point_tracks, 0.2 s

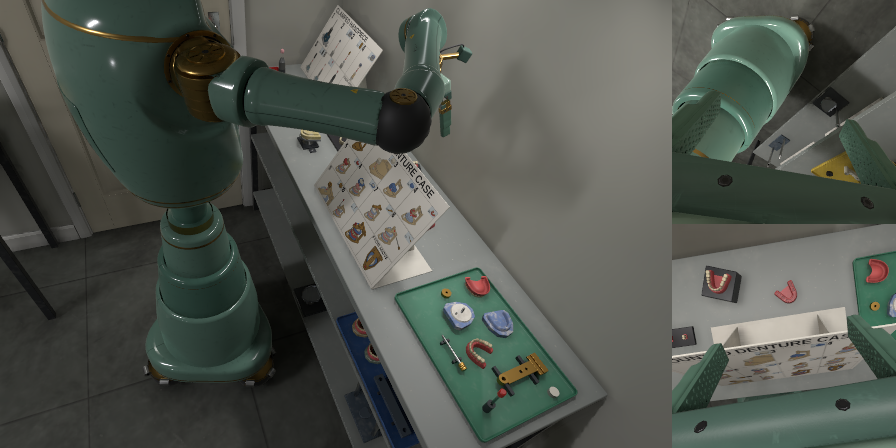R 217 -248 961, 24 56 79, 45 66 -60, 110. L -493 -308 1383, -4 85 52, 67 -36 65, 110. Base. Camera 1744, 11 -68 -72
0: (424.9, 72.4, 0.866)
1: (412.8, 102.7, 1.000)
2: (445.5, 131.0, 0.922)
10: (182.1, 94.5, 1.320)
11: (204.5, 126.8, 1.425)
12: (169.4, 135.3, 1.341)
base: (0.000, 0.000, 0.000)

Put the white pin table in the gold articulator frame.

0: (424.9, 72.4, 0.866)
1: (412.8, 102.7, 1.000)
2: (445.5, 130.9, 0.922)
10: (182.0, 94.5, 1.320)
11: (204.4, 126.8, 1.425)
12: (169.4, 135.3, 1.341)
base: (0.000, -0.003, 0.000)
